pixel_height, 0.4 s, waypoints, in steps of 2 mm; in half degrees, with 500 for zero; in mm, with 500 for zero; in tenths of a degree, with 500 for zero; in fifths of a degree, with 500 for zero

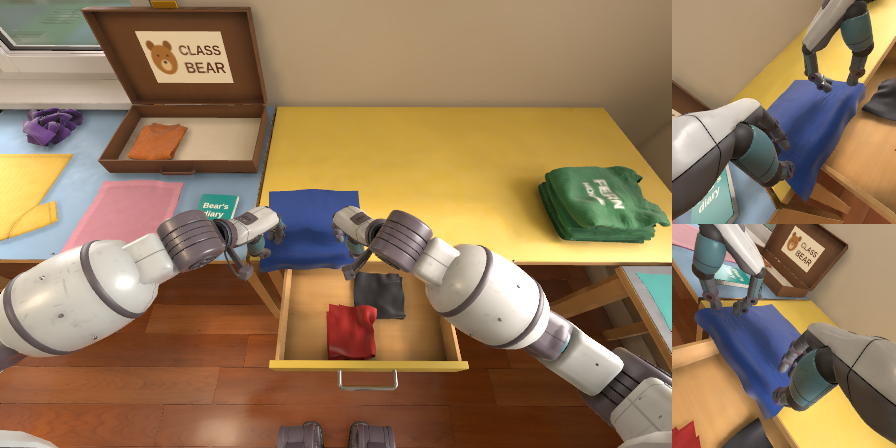R 30 633 335, -3 100 7, -46 -7 88, 29, tips 21 32 154, 30 82 155, 6 81 154. L -166 632 333, 3 100 6, -46 7 -88, 21, tips 22 -36 153, 30 -77 154, 6 -78 155. Base. Head 0 58. Camera 1410, 0 85 53, 100 0 0

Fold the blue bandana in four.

R347243391502498501498t500501499i500500500m500500501 L269243392502503498507t500503501i500495501m500496500 B500500500
